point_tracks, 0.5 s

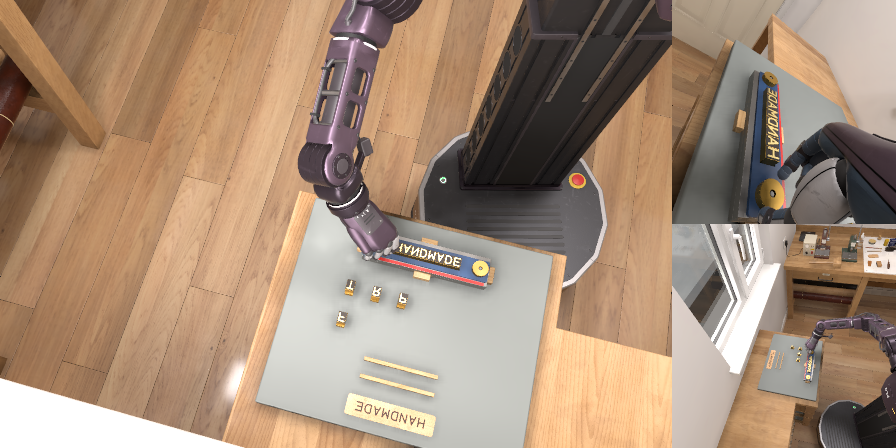R 66 29 1062, 0 36 93, 73 63 -25, 17, tips 13 19 104, 13 60 105, 5 36 62, -9 34 55, -18 33 50. Base. Camera 1071, 0 -35 -94
0: (379.6, 213.7, 0.950)
1: (366.9, 233.5, 1.067)
2: (383.7, 247.9, 1.058)
3: (0.013, 0.019, 0.104)
4: (0.013, 0.060, 0.105)
5: (0.005, 0.036, 0.062)
6: (-0.009, 0.034, 0.055)
7: (-0.018, 0.033, 0.050)
base: (0.000, 0.000, 0.000)

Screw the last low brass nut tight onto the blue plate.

0: (379.7, 215.7, 0.956)
1: (365.9, 235.3, 1.072)
2: (383.8, 248.2, 1.064)
3: (0.013, 0.018, 0.104)
7: (-0.018, 0.033, 0.049)
